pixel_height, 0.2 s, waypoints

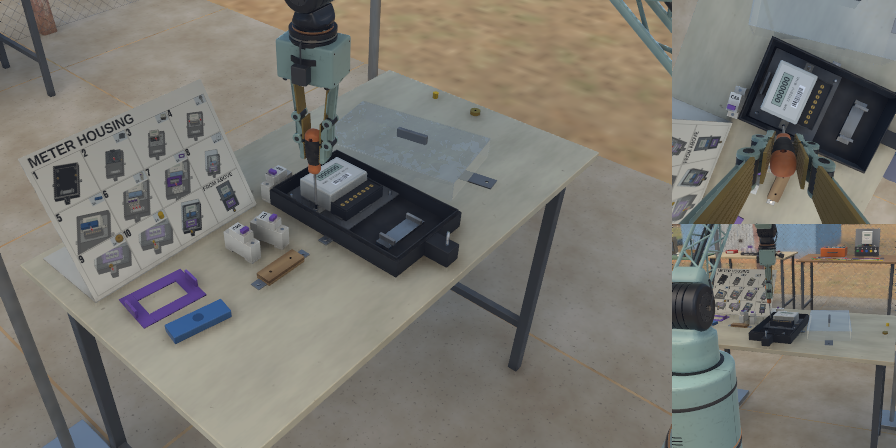R -40 779 1228, 0 100 0, 90 0 -44, 31. Camera 966, 0 62 78, 100 0 0

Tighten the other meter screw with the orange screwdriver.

R314148185500542500492
